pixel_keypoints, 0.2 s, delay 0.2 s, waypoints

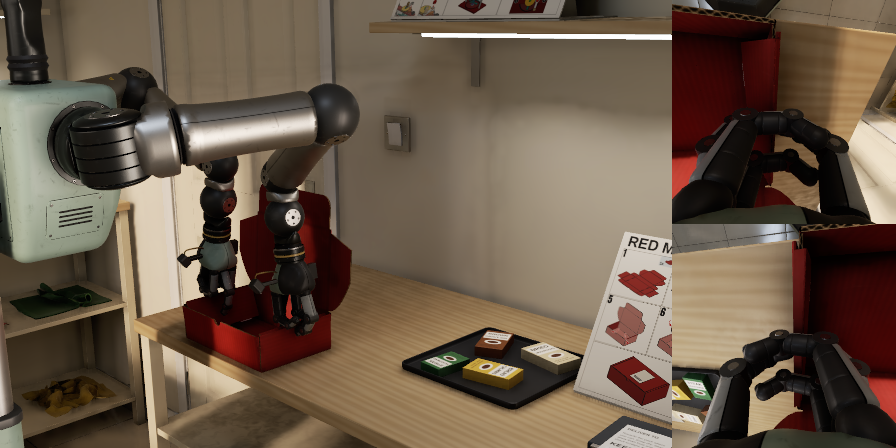R -69 215 1765, 13 98 13, -67 -1 75, 12, tips 0 2 131, 23 -20 101, 0 32 145, -23 -20 101. L -266 165 1975, -9 93 37, -65 -34 68, 21, tips 0 -2 131, 23 20 91, 0 -41 148, -23 24 93. Base. Camera 685, -3 -97 -24

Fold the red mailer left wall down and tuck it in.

R456578501467668502461667497t500502498i500502504m500496499r500501503 L381543500374613498381620504t500498499i500500500m500512499r500500500 B500501500
